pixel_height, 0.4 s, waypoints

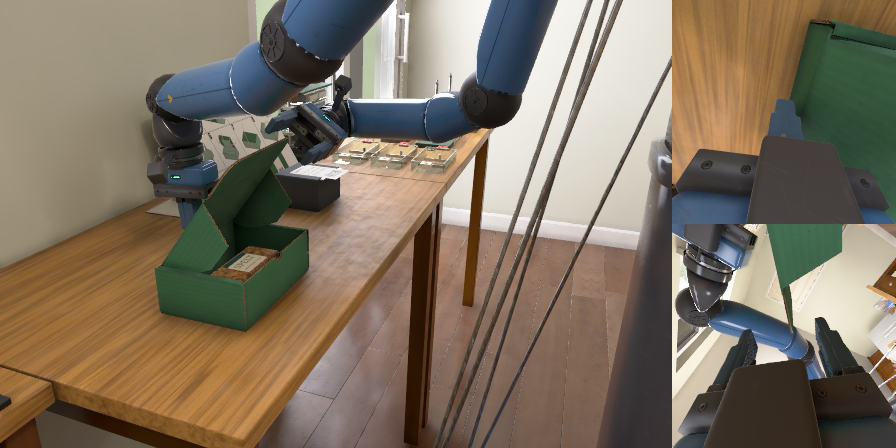R -74 220 948, -41 -1 -91, 74 59 -33, 70. L -232 365 888, 7 100 -2, 93 -7 -35, 0. Base. Camera 439, 0 36 93, 100 0 0

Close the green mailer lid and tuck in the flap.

R289141218500498501499 L195235074500500500501 B500500500
